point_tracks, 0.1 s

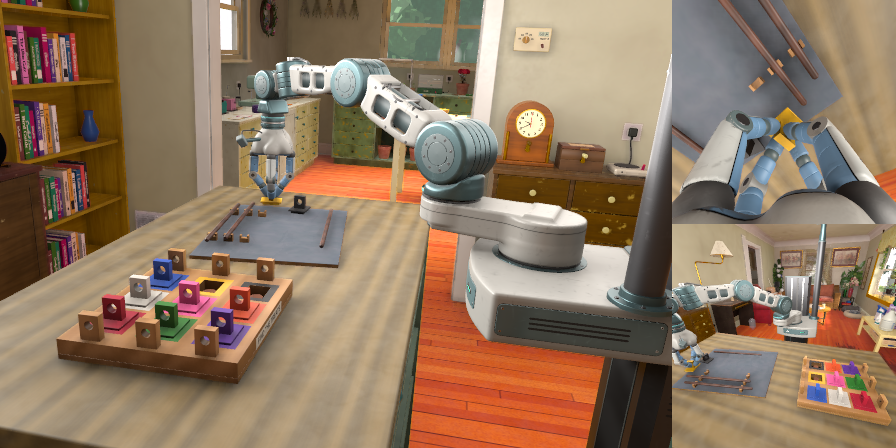R -162 -85 1422, -4 95 29, -4 -30 95, 22, tips 0 -20 157, 11 0 157, 0 20 157, -8 0 157. Base. Camera 396, 4 -96 -29
0: (271.7, 142.4, 1.386)
1: (270.6, 191.6, 1.402)
2: (271.8, 187.7, 1.441)
3: (0.000, -0.020, 0.157)
4: (0.011, 0.000, 0.157)
5: (0.000, 0.020, 0.157)
6: (-0.008, 0.000, 0.157)
base: (0.000, 0.000, 0.000)

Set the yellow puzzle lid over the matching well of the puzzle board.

0: (270.3, 129.5, 1.361)
1: (269.6, 179.1, 1.383)
2: (270.1, 176.7, 1.409)
3: (0.000, -0.010, 0.152)
4: (-0.007, 0.000, 0.147)
5: (0.000, 0.004, 0.148)
6: (0.009, 0.000, 0.146)
